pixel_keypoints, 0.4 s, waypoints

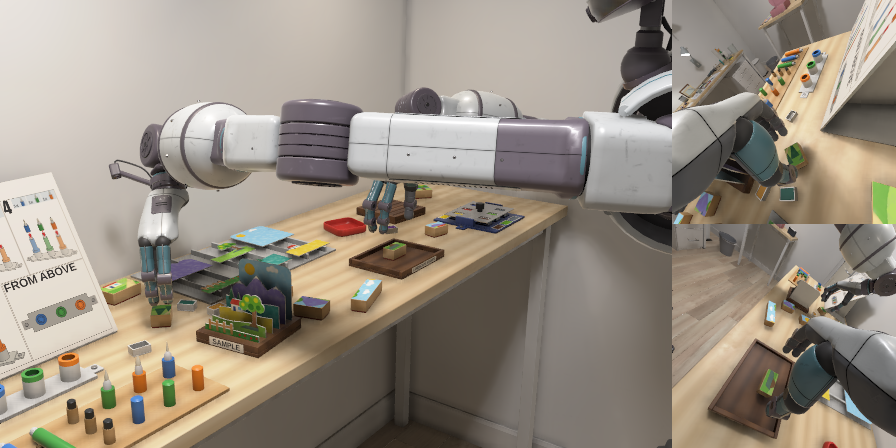R 128 -13 1634, 0 95 30, -60 24 -76, 97, tips 21 0 153, 30 116 154, 6 120 154. L -311 109 1329, 0 95 30, -14 -29 95, 59, tips 21 -19 153, 30 -98 155, 6 -98 154. Base. Camera 571, 0 -95 -30

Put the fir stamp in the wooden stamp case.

R560410498569484492547498505t500513500i500487500m500482500 L319494500326577502323604498t500501500i500500500m500500500 B500500500
